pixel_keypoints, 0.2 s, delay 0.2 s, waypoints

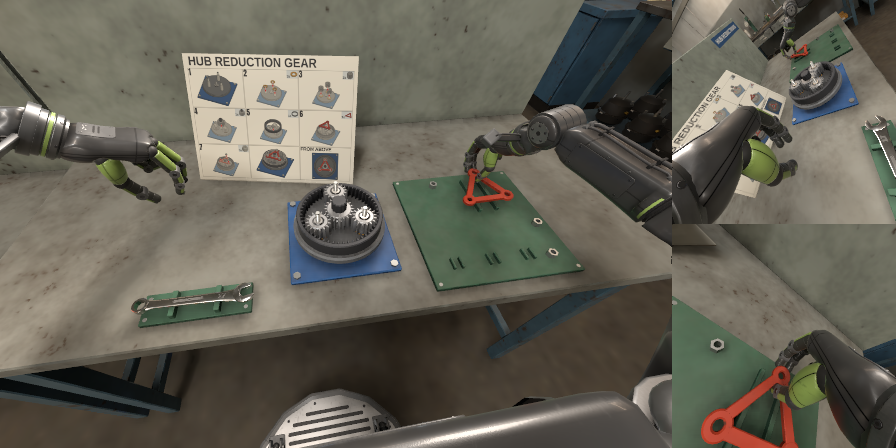R 357 -133 698, -2 61 79, -15 -78 60, 22, tips 15 27 124, 24 64 125, 6 65 124, -10 41 58, -22 41 53. L -290 -57 461, 16 57 81, -86 48 -17, 26, tips 15 -26 124, 23 -67 126, 6 -67 125, -10 -40 66, -21 -39 59. Base. Head -9 50. Camera 489, 0 -64 -77

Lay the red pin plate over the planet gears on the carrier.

R662318398640396418635386407t504530489i498486495m500488495r500501498l500500499 L270361499318457500341441497t500500500i500500500m500500501r500500499l500500500 B500500500
